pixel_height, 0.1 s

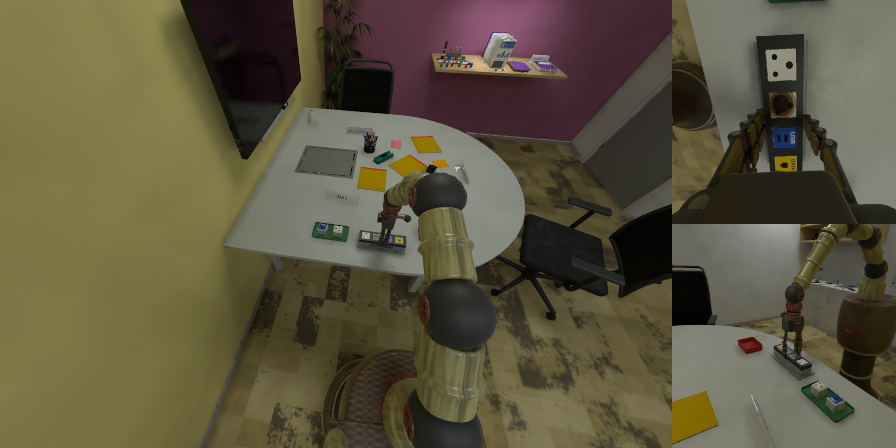R 234 917 633, 0 100 0, 17 0 99, 58. Camera 984, 0 79 61, 100 0 0

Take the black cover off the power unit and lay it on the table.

R383234084500500500491
